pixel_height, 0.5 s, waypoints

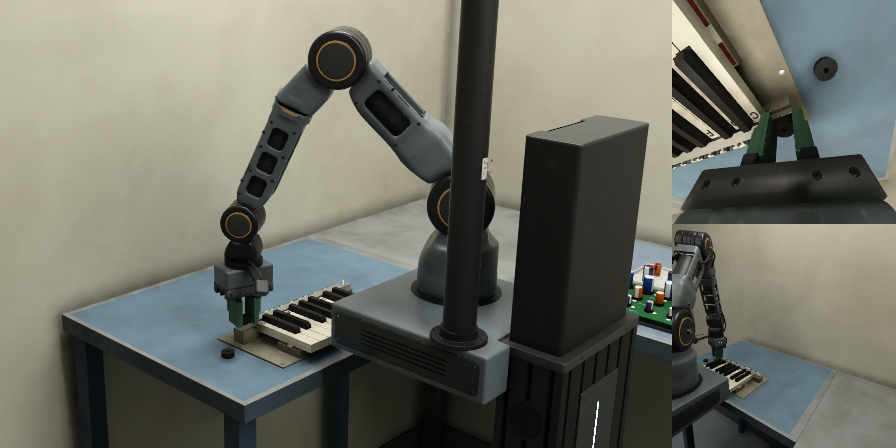R -157 682 1581, -1 100 1, -83 0 -55, 22. Base. Camera 735, 1 30 95, 100 -2 0

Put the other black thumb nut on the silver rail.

R243315053500501500512
